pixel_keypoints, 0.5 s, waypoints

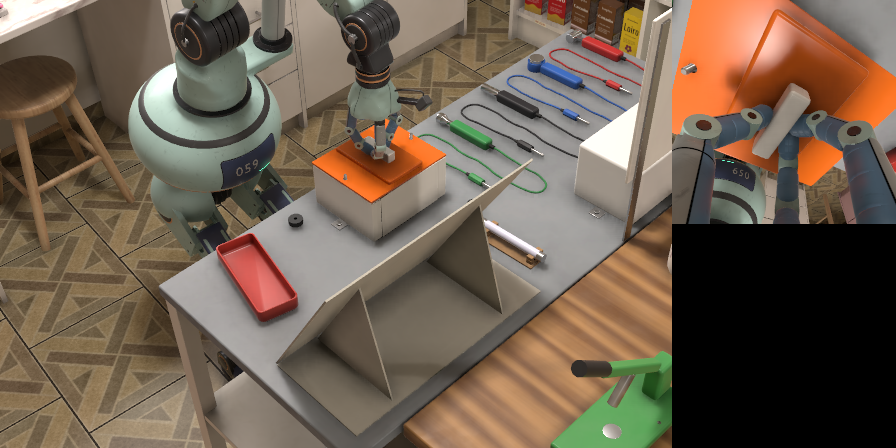R 73 -136 1767, 7 74 67, -74 48 -46, 12, tips 0 -19 146, 7 9 142, -7 9 142. Base. Camera 1218, -7 -74 -67

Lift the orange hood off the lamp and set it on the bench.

R536287490542367489535375492t500523488i483485486m516486487 B500500500
